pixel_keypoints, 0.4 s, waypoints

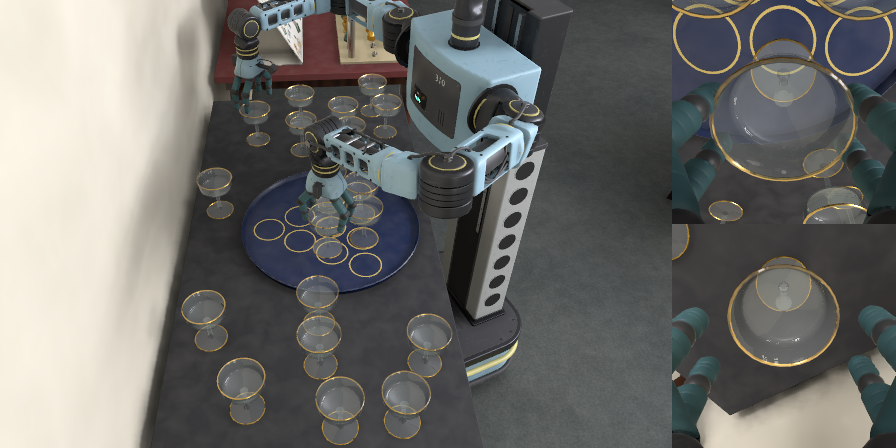R -236 -359 1744, 1 73 69, -49 60 -63, 91, tips 18 -54 131, 19 53 131, -19 53 132, -19 -53 132. L -20 -17 1380, 1 73 69, 89 31 -34, 70, tips 19 43 131, 19 -43 131, -19 -43 131, -19 43 131. Base. Camera 1080, -1 -73 -69

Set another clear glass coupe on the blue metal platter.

R413265510428309507407334511t500500500i500499500r500499500 L493430520509497520480482517t500490499i500515499m500515499r500486499 B500500500
